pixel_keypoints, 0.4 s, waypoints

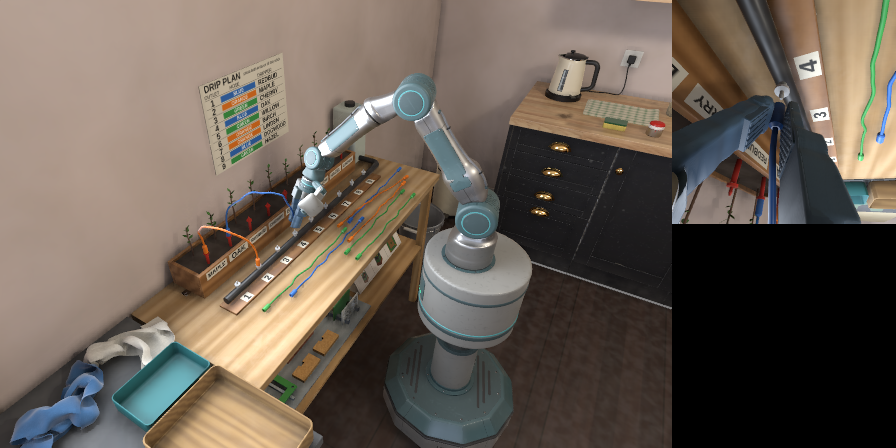R -141 -1 1529, -35 86 38, 40 50 -77, 12. Base. Camera 1001, -1 -80 -60

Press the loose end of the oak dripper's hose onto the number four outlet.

R470454500458497497460502503
